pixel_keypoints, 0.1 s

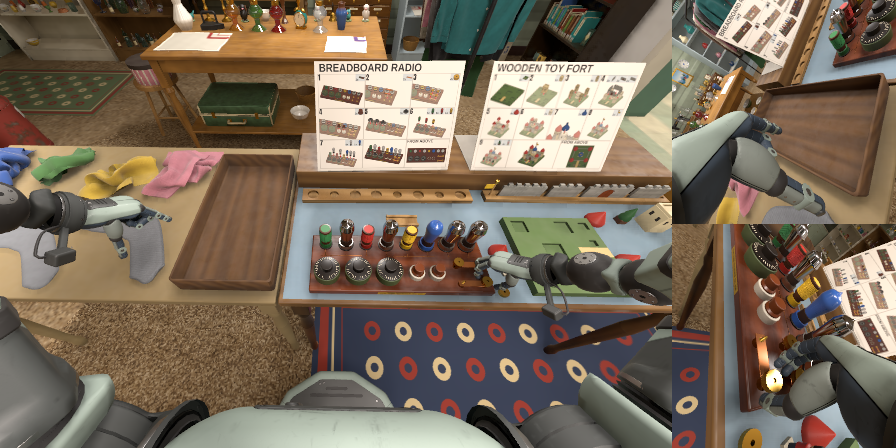R 376 137 627, -1 59 81, -68 -59 43, 33, tips 12 17 104, 20 62 105, 5 62 105, -8 34 55. L -376 22 505, 0 59 81, -52 69 -51, 61, tips 12 11 103, 13 -89 104, 5 -36 62, -9 -34 55. Base. Camera 1397, 1 -59 -80

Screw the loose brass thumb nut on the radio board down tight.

R678545501663587509638576492t500500500i500500500m500500500r500500500 L266453500291540497329492503t500500500i500499500m500500500r500500500 B500500500
